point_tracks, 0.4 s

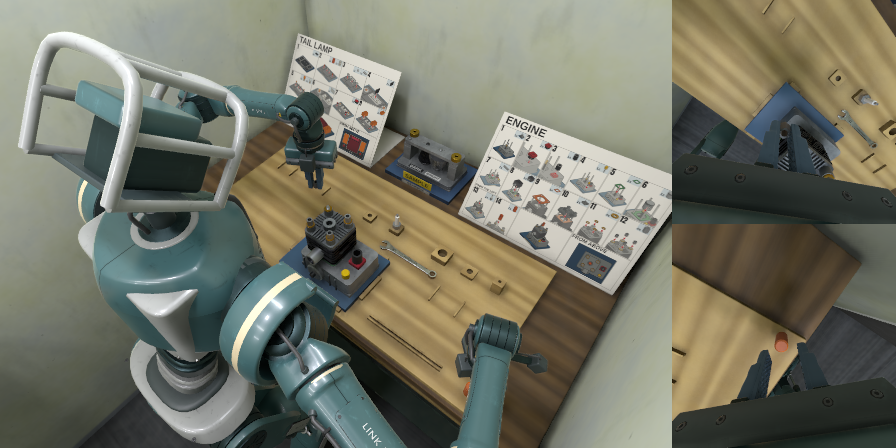R 271 313 844, 7 64 77, 4 76 -64, 35. L -50 -100 1046, 7 64 77, 97 13 -19, 12. Base. Camera 947, -7 -64 -77
0: (484.5, 357.6, 0.752)
1: (469.2, 368.4, 0.862)
2: (476.1, 396.2, 0.827)
10: (309.1, 143.5, 0.954)
11: (321.0, 182.5, 1.043)
12: (308.4, 181.1, 1.049)
base: (0.000, 0.000, 0.000)

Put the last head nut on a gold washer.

0: (484.4, 357.7, 0.752)
1: (469.2, 368.4, 0.862)
2: (476.0, 396.2, 0.826)
10: (320.2, 157.1, 0.907)
11: (328.7, 194.4, 1.002)
12: (321.0, 197.6, 0.997)
